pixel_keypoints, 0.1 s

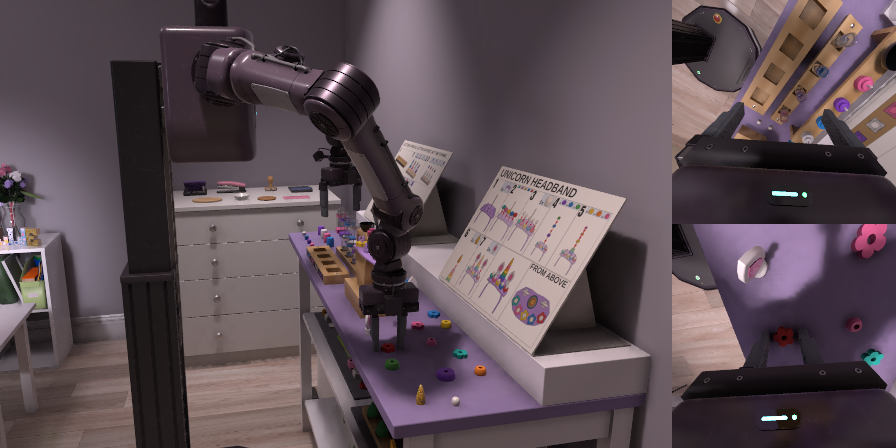R 104 240 1158, 1 97 23, 99 -4 15, 40. L 14 -41 1623, 0 97 23, 74 -15 65, 110. Base. Camera 514, -1 -97 -23

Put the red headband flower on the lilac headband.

R551592500546676503555676498 L504414500 B500500500
